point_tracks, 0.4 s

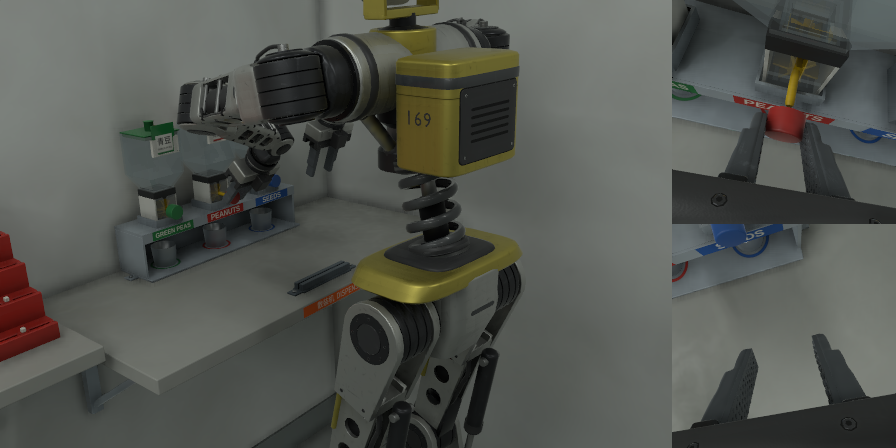R -38 -131 1706, -22 81 54, 69 -26 67, 48. L -231 -65 1662, -51 56 66, 64 -27 72, 30. Base. Camera 610, -4 -95 -32
0: (329.9, 121.6, 1.641)
1: (308.4, 170.1, 1.683)
2: (328.9, 164.0, 1.729)
10: (256.7, 162.3, 1.583)
11: (241.8, 191.9, 1.680)
12: (225.6, 197.2, 1.644)
base: (0.000, 0.000, 0.000)

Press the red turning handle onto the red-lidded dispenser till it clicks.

0: (329.9, 121.6, 1.642)
1: (308.3, 170.2, 1.684)
2: (328.8, 164.1, 1.730)
10: (252.7, 163.0, 1.593)
11: (232.1, 192.5, 1.680)
12: (225.5, 194.6, 1.665)
